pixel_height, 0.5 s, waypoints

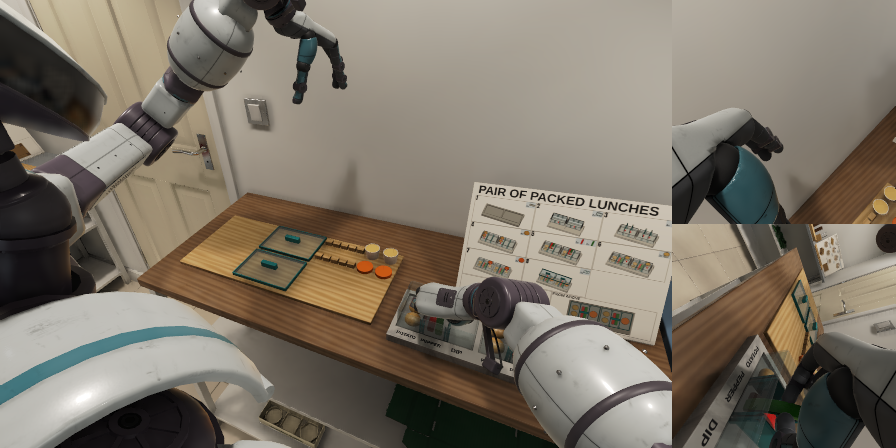R 198 642 570, 26 81 53, -88 -3 47, 3, tips 25 40 133, 27 73 135, 8 55 85. L -50 229 890, 0 100 0, -66 0 -75, 119, tips 22 14 152, 30 -130 154, 6 -130 154. Base. Camera 716, -3 57 82, 100 6 0

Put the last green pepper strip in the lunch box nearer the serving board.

R440313068500500500502t500498500i500501500m500500500 L319087488500500500500 B500500500
